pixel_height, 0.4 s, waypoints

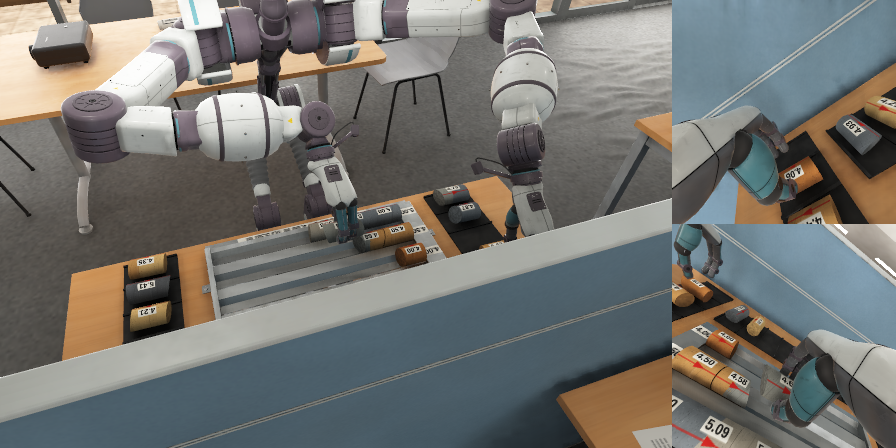R 6 773 764, 3 99 -11, 31 -11 -94, 41, tips 21 27 153, 29 88 154, 6 88 155. L 407 787 676, 2 99 -11, -27 11 96, 49, tips 21 -23 153, 30 -92 155, 6 -92 155. Base. Camera 873, -1 71 71, 100 1 0

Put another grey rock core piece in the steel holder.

R342229087500500500485t502530492i501480495m500489497 L517260071500500500501t500500500i500500500m500500500 B500500500
